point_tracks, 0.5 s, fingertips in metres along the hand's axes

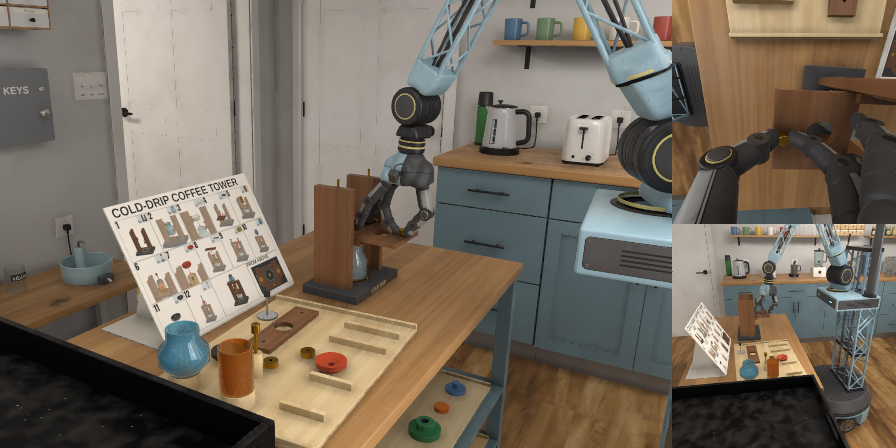R 152 7 1385, -8 95 31, -86 -22 46, 8, tips 0 -17 175, 30 94 176, 0 15 178, -30 99 175. Camera 1358, 1 -96 -28
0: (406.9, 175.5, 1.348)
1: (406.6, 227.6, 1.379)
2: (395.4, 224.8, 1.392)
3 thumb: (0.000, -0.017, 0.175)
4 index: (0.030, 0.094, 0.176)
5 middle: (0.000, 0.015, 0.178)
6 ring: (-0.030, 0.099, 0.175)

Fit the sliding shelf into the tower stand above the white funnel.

0: (401.7, 174.5, 1.355)
1: (399.8, 225.9, 1.387)
2: (391.9, 224.0, 1.396)
3 thumb: (0.000, 0.005, 0.164)
5 middle: (0.000, -0.021, 0.158)
6 ring: (-0.030, 0.098, 0.175)
